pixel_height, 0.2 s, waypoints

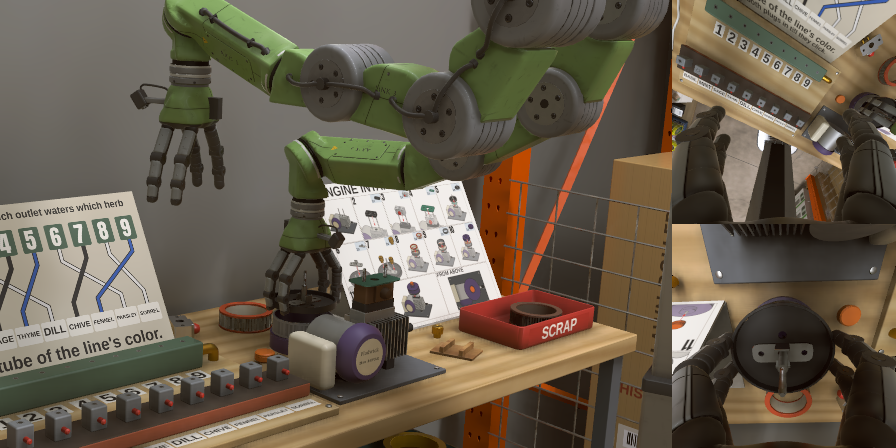R -30 548 1903, 0 100 0, -72 0 -69, 104, tips 19 -61 147, 18 59 147, -18 59 148, -18 -61 147. L -202 303 1613, 0 100 0, 31 0 95, 126, tips 18 74 147, 18 -74 147, -18 -74 147, -18 74 147. Base. Camera 635, 1 21 98, 100 -5 0

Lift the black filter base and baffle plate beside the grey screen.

R302305074500500500485t500516501i500472500m500475501r500528502 L186186332 B500500500
